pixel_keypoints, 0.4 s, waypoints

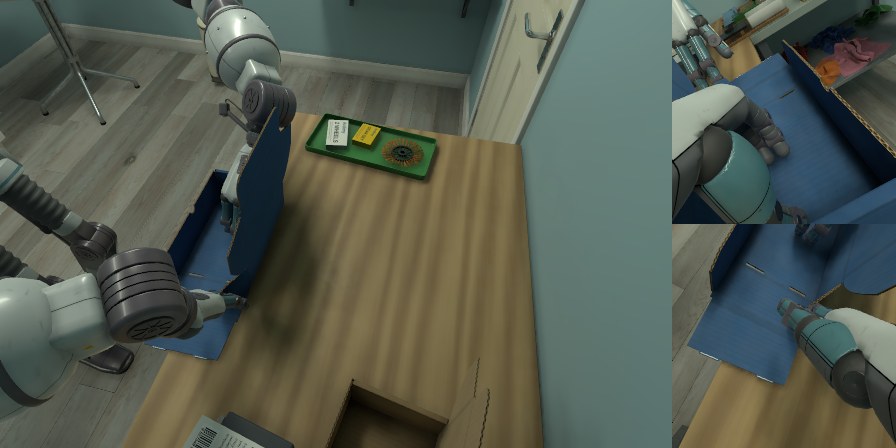R -229 219 671, -13 87 47, 32 -42 85, 35, tips 73 128 92, 37 178 119, 6 189 126. L -203 -17 916, -10 62 78, 25 -74 63, 61, tips 21 -17 153, 29 -98 154, 6 -99 154. Base. Camera 1529, 0 -63 -78

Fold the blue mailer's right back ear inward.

R340565570329659573350635561t499500500i501500501m500500500 L405436513414476506401507517t501493500i500500500m500503501 B500500500
